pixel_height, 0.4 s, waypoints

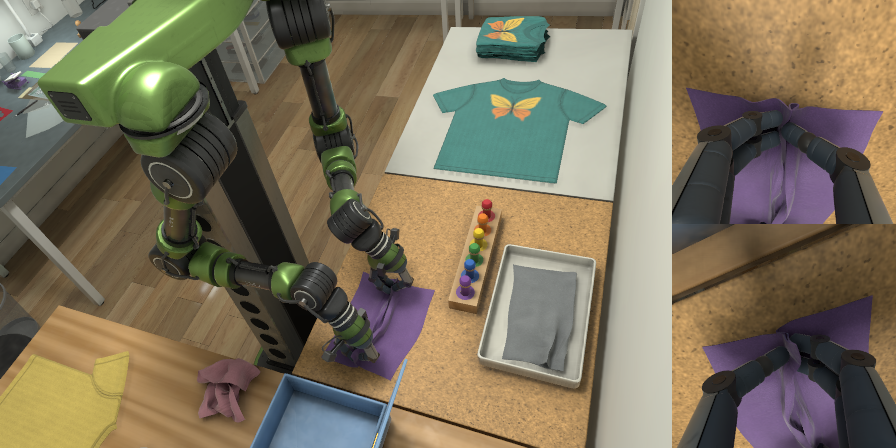R -167 1081 576, -1 100 1, -80 -1 60, 0, tips 0 -3 141, 12 14 144, -12 11 144. L -83 1081 749, 0 100 0, 92 0 -40, 0, tips 0 6 141, 12 -10 144, -12 -9 144. Camera 1096, -15 73 66, 98 20 0

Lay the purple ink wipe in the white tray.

R361355013500500500500t500503499i500493499m500496499 L392285018t500486493i500512495m500512496
